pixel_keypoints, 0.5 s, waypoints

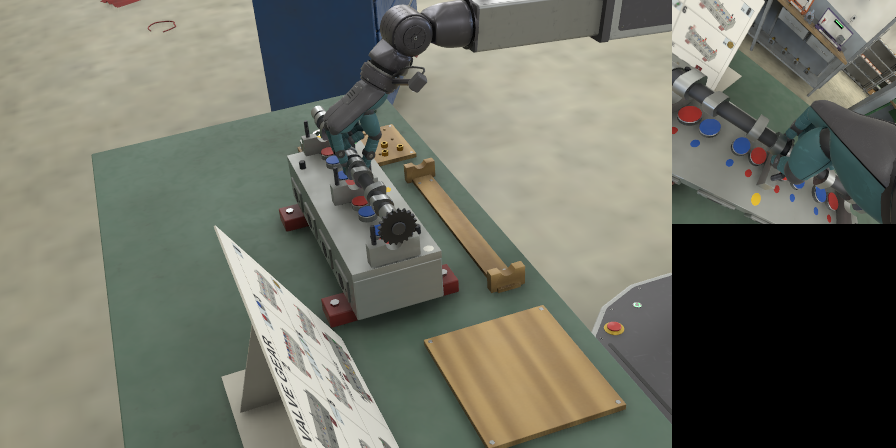R 31 -97 1393, 12 85 51, -96 24 -16, 0, tips 15 33 121, 16 62 122, 7 33 70, -8 29 65, -17 31 57. Base. Camera 850, -12 -83 -55

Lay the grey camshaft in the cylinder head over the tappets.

R510323506525422506513426506t508543471i510454472m500500501r500500499l500500501
